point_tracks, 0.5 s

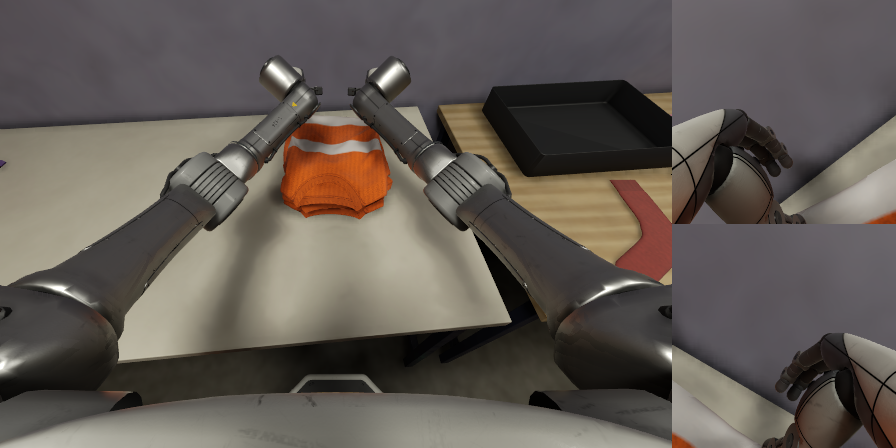R 109 -377 869, 0 28 96, 0 -96 28, 49, tips 13 18 134, 25 83 136, 7 83 136, -11 84 131. L -113 -378 868, 0 28 96, 0 96 -28, 49, tips 13 -18 134, 25 -83 135, 7 -83 135, -12 -84 132. Base. Head 0 55. Camera 1438, 0 -57 -82
0: (375.3, 70.2, 0.754)
1: (370.4, 110.8, 0.860)
2: (369.7, 92.1, 0.879)
3: (0.013, 0.018, 0.134)
4: (0.025, 0.083, 0.136)
5: (0.007, 0.083, 0.136)
6: (-0.011, 0.084, 0.131)
10: (293.0, 69.4, 0.753)
11: (298.2, 110.1, 0.859)
12: (298.9, 91.4, 0.878)
13: (0.013, -0.018, 0.134)
14: (0.025, -0.083, 0.135)
15: (0.007, -0.083, 0.135)
16: (-0.012, -0.084, 0.132)
base: (0.000, 0.000, 0.000)
head: (-0.002, 0.961)

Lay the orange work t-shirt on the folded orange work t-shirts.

0: (378.0, 60.0, 0.721)
1: (372.4, 103.0, 0.828)
2: (371.4, 83.3, 0.846)
3: (0.013, 0.017, 0.134)
10: (290.4, 60.3, 0.722)
11: (296.2, 103.0, 0.829)
12: (297.1, 83.5, 0.846)
16: (-0.012, -0.085, 0.132)
